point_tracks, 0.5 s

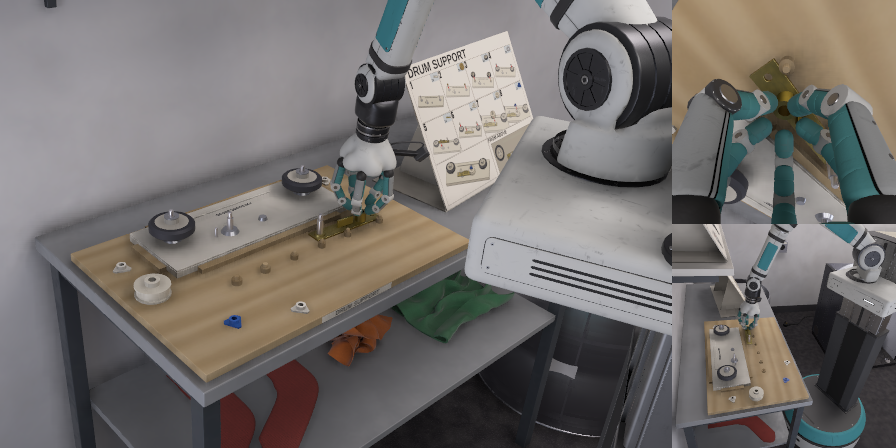R 46 -38 1468, -12 81 58, -76 30 -58, 25, tips 0 -23 145, 18 -6 145, 11 16 144, -11 16 145, -18 -6 145. Base. Camera 748, 7 -86 -50
0: (368.3, 148.3, 1.399)
1: (368.0, 199.7, 1.481)
2: (350.5, 206.4, 1.455)
3: (0.000, -0.023, 0.145)
4: (0.018, -0.006, 0.145)
5: (0.011, 0.016, 0.144)
6: (-0.011, 0.016, 0.145)
7: (-0.018, -0.006, 0.145)
base: (0.000, 0.000, 0.000)

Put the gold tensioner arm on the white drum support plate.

0: (366.9, 149.8, 1.411)
1: (370.4, 203.1, 1.488)
2: (350.5, 210.3, 1.458)
3: (0.000, -0.023, 0.147)
4: (0.022, -0.008, 0.147)
5: (0.013, 0.019, 0.146)
6: (-0.014, 0.019, 0.147)
7: (-0.022, -0.008, 0.147)
